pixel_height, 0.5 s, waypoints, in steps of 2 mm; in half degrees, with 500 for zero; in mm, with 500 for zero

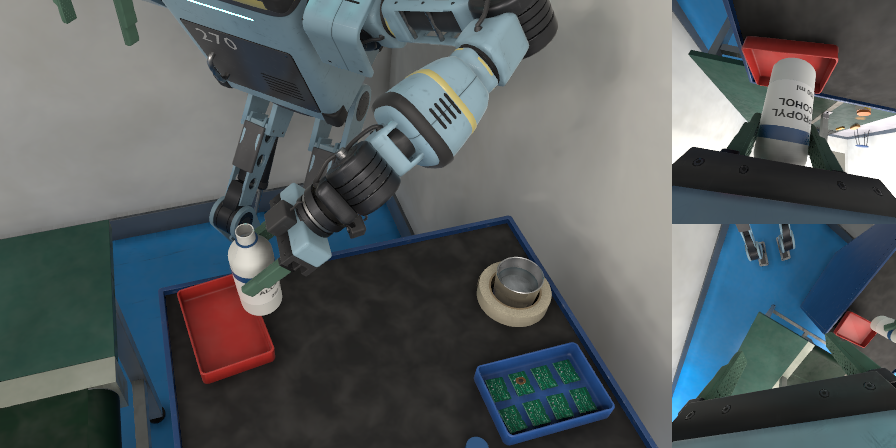R -337 472 820, 0 100 0, 87 0 -49, 110. L -116 679 543, -73 67 -15, 21 1 -98, 59. Camera 1699, 0 74 68, 100 0 0

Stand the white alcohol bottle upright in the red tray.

R097023614 L206279497496514507487
